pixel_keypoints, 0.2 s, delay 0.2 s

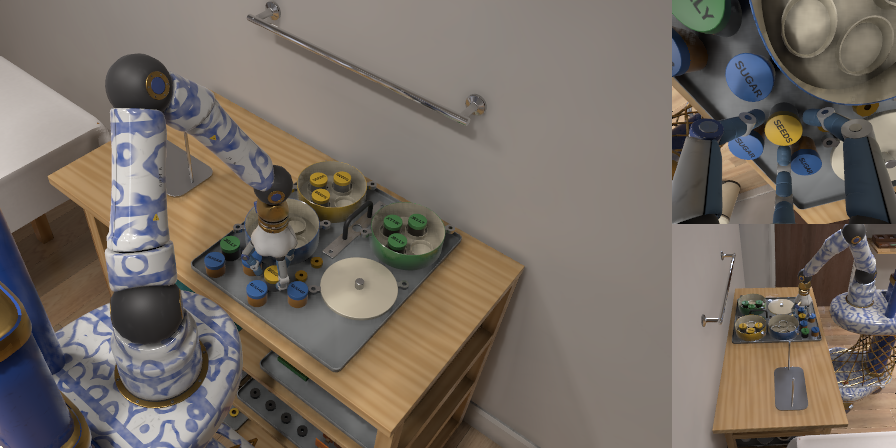R -131 103 1395, -6 70 71, 99 12 -4, 50, tips 0 -33 146, 29 16 146, -29 17 146. Base. Camera 1121, 5 -70 -71

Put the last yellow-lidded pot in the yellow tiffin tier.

R437513500428568500448572500t500506500i493496501m508496501 B500500500
